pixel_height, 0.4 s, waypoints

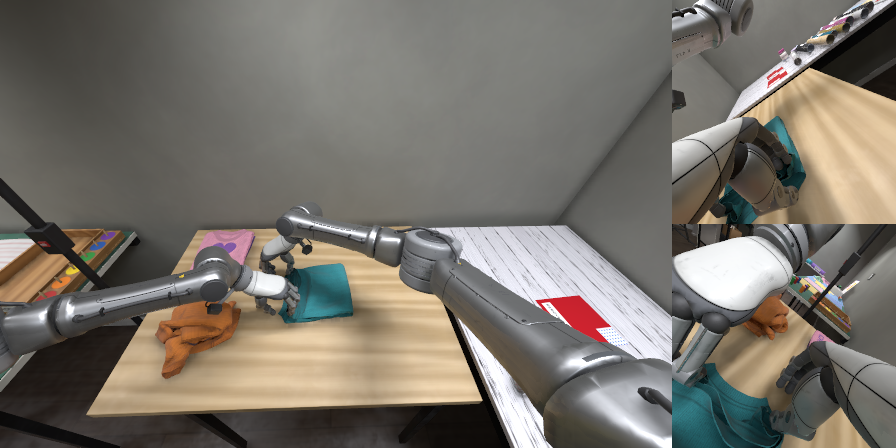R -179 627 496, 4 100 0, -99 4 -13, 31, tips 15 27 134, 25 74 135, 7 74 135, -11 75 131. L -153 628 363, 9 100 1, -99 9 -13, 32, tips 15 -27 134, 25 -74 135, 6 -75 135, -12 -75 131. Base. Camera 675, 0 65 76, 100 0 0

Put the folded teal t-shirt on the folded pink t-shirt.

R283260100500529504501t500500500i500500500m500500500r500500500 L273305068500504505501t500500500m500500500r500500500 B500500500
